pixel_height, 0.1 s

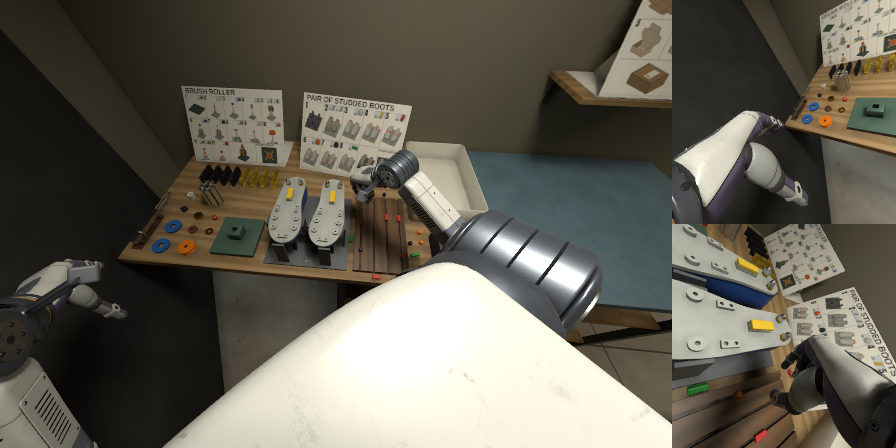R 85 542 503, 10 99 13, -65 -4 76, 22, tips 15 21 124, 15 73 125, 7 43 74, -10 40 66, -21 39 60. L -437 419 146, -4 98 20, 69 18 -70, 96, tips 15 12 123, 21 -106 124, 4 -106 125, -13 -107 122, -28 -104 102. Base. Head -40 54. Camera 672, 0 81 58, 100 0 0

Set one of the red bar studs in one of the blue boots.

R373200104503537491501t500500500i500500500m500500500l500500500 L105289253500500500500 B500500500
